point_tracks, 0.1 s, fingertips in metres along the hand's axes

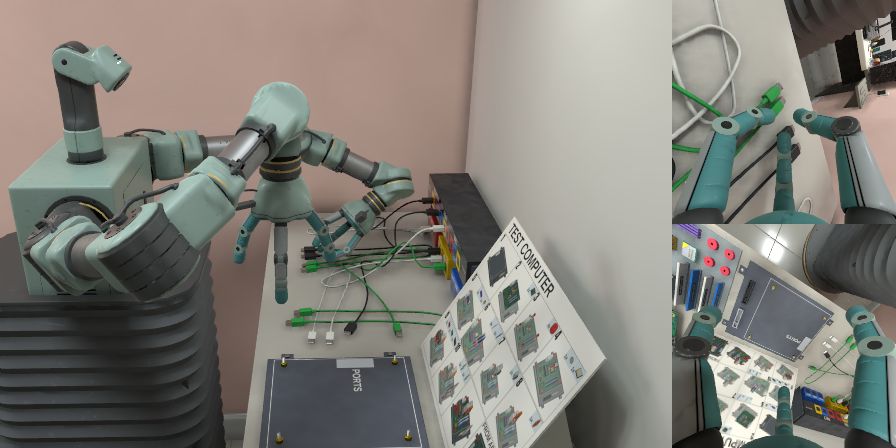R -79 66 1081, 0 91 41, -2 -41 91, 142, tips 0 -82 147, 71 41 147, -71 41 147. L -32 58 1732, -76 65 -2, -55 -65 -52, 26, tips 0 21 147, 18 -10 146, -19 -10 146. Base. Camera 805, 0 -91 -41
0: (280.4, 192.6, 1.032)
1: (280.5, 293.0, 1.007)
2: (285.0, 242.9, 1.155)
3 thumb: (0.000, -0.082, 0.147)
4 index: (0.071, 0.041, 0.147)
5 middle: (-0.071, 0.041, 0.147)
10: (359.3, 214.5, 1.734)
11: (316.6, 240.8, 1.720)
12: (327.2, 252.8, 1.744)
13 thumb: (0.000, 0.021, 0.147)
14 index: (0.018, -0.010, 0.146)
15 middle: (-0.019, -0.010, 0.146)
base: (0.000, 0.000, 0.000)

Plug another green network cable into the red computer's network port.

0: (280.1, 192.2, 1.032)
1: (280.2, 292.4, 1.008)
2: (284.7, 242.6, 1.155)
10: (356.6, 220.1, 1.740)
11: (314.0, 246.4, 1.725)
12: (324.7, 258.3, 1.750)
13 thumb: (0.000, 0.022, 0.147)
15 middle: (-0.018, -0.010, 0.146)
